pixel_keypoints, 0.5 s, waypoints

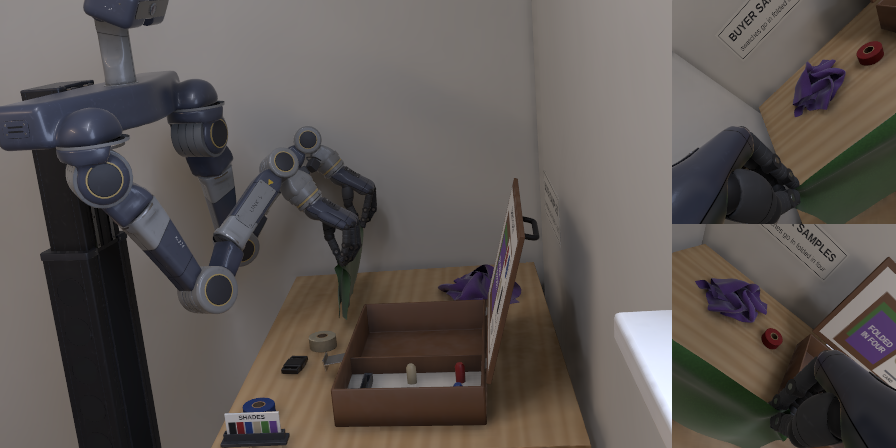R 17 71 1862, 10 96 26, 98 -6 -17, 0, tips 14 39 125, 25 47 125, 3 50 125, -13 47 121, -27 49 110. L 63 -6 2133, 11 95 30, -98 5 18, 0, tips 17 -38 125, 22 -50 126, 4 -47 125, -12 -47 122, -27 -49 110. Base. Camera 696, -10 -96 -25

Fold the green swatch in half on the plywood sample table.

R537508504538590503548589504t503524491i495490495m501496498r500501500l500500500 L552460502553531503561530503t501476490i497512495m501504498r500500500l500500500
